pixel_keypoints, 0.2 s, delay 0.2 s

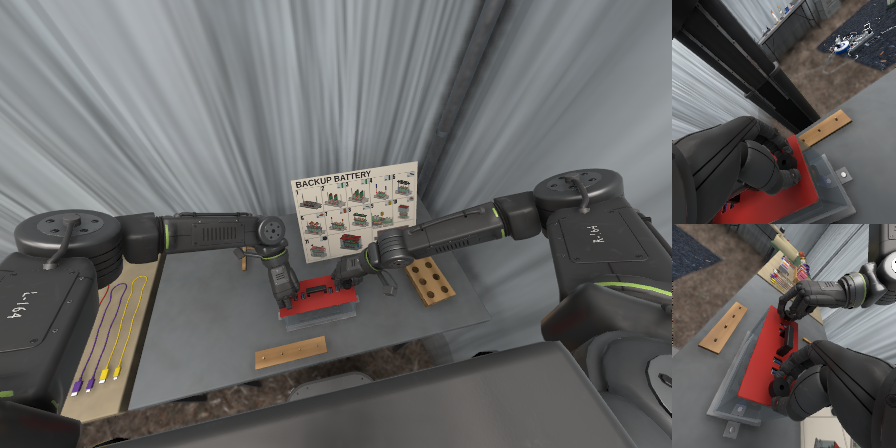R 31 165 638, 0 61 79, -100 -7 5, 17, tips 9 24 104, 20 53 105, 4 53 104, -8 35 48, -18 35 43. L -137 195 618, 0 61 79, -37 -74 56, 18, tips 14 -25 104, 20 -55 105, 5 -56 105, -9 -35 48, -18 -35 43. Base. Camera 753, 0 -60 -80

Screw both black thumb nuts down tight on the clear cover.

R513558496514593491508585503t509517495i499492497m501496499r500501499l501499500 L439578498451601491447612505t495484494i499507498m500509496r500499499l500500500 B500500500
